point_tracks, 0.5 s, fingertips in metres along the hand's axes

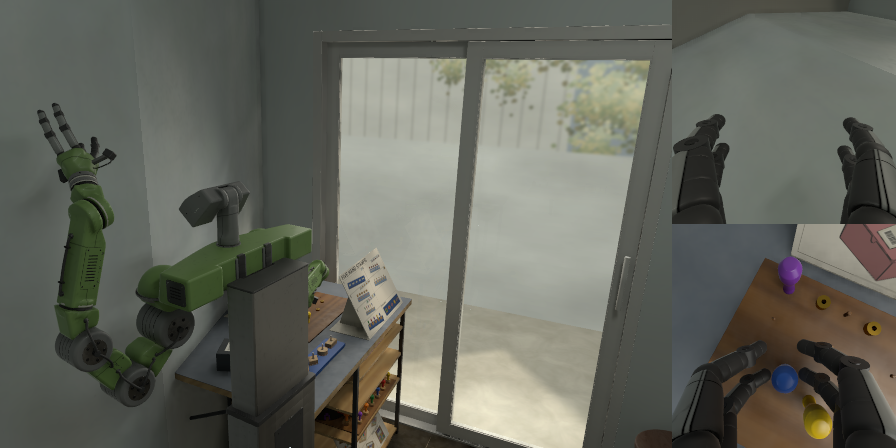R -180 421 2320, -41 88 25, -2 -28 96, 33, tips 18 -26 146, 18 23 147, -18 25 147, -18 -24 147. L -643 -229 1270, -39 -83 39, 16 36 92, 126, tips 18 74 147, 18 -74 147, -18 -74 147, -18 74 147. Base. Camera 1099, 2 -96 -28
0: (305.1, 295.5, 2.291)
1: (293.9, 321.2, 2.295)
2: (294.6, 315.8, 2.346)
3 thumb: (0.018, -0.026, 0.146)
4 index: (0.018, 0.023, 0.147)
5 middle: (-0.018, 0.025, 0.147)
6 ring: (-0.018, -0.024, 0.147)
10: (78.6, 167.4, 1.223)
11: (86.7, 143.2, 1.337)
12: (48.5, 111.4, 1.203)
13 thumb: (0.018, 0.074, 0.147)
14 index: (0.018, -0.074, 0.147)
15 middle: (-0.018, -0.074, 0.147)
16 ring: (-0.018, 0.074, 0.147)
base: (0.000, 0.000, 0.000)

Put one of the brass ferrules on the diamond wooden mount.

0: (304.9, 287.2, 2.280)
1: (293.7, 313.2, 2.283)
2: (294.4, 307.6, 2.336)
3 thumb: (0.018, -0.027, 0.146)
4 index: (0.018, 0.026, 0.147)
6 ring: (-0.018, -0.026, 0.146)
10: (78.8, 167.4, 1.224)
11: (86.9, 143.2, 1.338)
12: (48.7, 111.4, 1.204)
